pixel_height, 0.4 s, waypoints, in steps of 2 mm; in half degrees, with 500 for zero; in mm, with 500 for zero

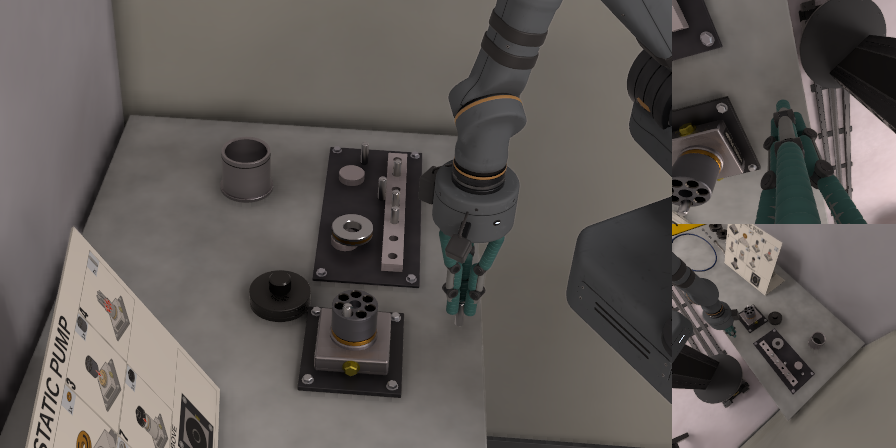R 192 973 1084, 0 100 0, 91 0 42, 10. Camera 1880, 2 62 79, 100 -3 0

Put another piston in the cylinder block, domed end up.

R384260506499465500496
